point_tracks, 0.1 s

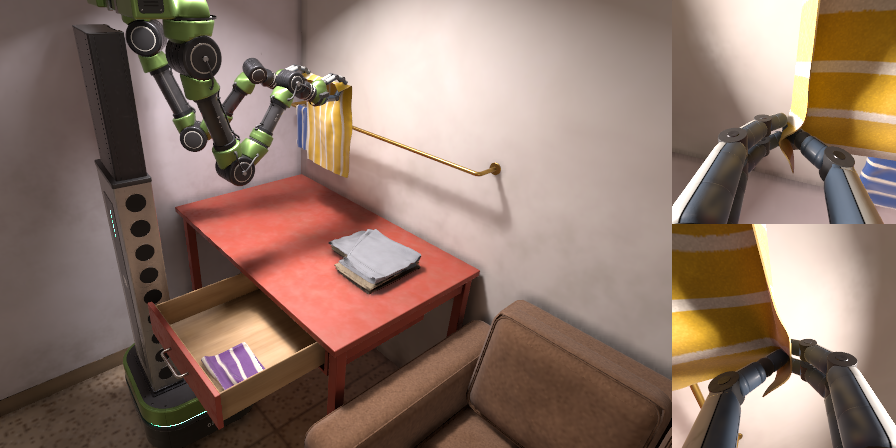R 24 -516 1701, 76 -43 49, -10 -82 -56, 0, tips 0 -4 141, 12 5 144, -12 5 144. L -123 -604 1853, 76 -43 48, 10 82 57, 0, tips 0 7 147, 12 -5 148, -12 -5 148. Base. Camera 1747, 4 -88 -47
0: (316.0, 92.5, 1.643)
1: (341.7, 85.7, 1.706)
2: (341.2, 80.3, 1.695)
3: (0.000, -0.004, 0.141)
4: (0.012, 0.005, 0.144)
5: (-0.012, 0.005, 0.144)
10: (279.9, 81.0, 1.795)
11: (304.7, 75.1, 1.858)
12: (304.0, 70.1, 1.847)
13: (0.000, 0.007, 0.147)
14: (0.012, -0.005, 0.148)
15: (-0.012, -0.005, 0.148)
base: (0.000, 0.000, 0.000)

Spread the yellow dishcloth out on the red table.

0: (313.9, 98.5, 1.668)
1: (339.2, 92.5, 1.734)
2: (338.9, 87.2, 1.723)
3: (0.000, 0.010, 0.134)
4: (0.012, -0.006, 0.138)
5: (-0.012, -0.007, 0.139)
10: (278.4, 86.6, 1.820)
11: (303.0, 81.5, 1.886)
12: (302.4, 76.5, 1.875)
13: (0.000, -0.021, 0.130)
14: (0.012, 0.016, 0.137)
15: (-0.012, 0.016, 0.137)
